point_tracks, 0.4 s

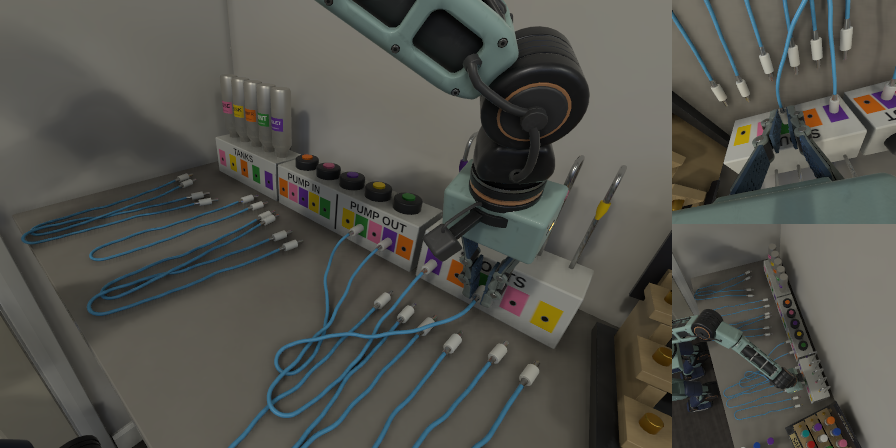R 194 85 456, 19 66 73, -74 -39 54, 12. Base. Camera 1227, 6 -85 -52
0: (493.5, 228.6, 0.369)
1: (491.9, 292.8, 0.447)
2: (468.3, 281.0, 0.465)
base: (0.000, 0.000, 0.000)

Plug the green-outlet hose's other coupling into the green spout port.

0: (497.5, 221.4, 0.379)
1: (493.6, 280.4, 0.463)
2: (479.2, 273.6, 0.474)
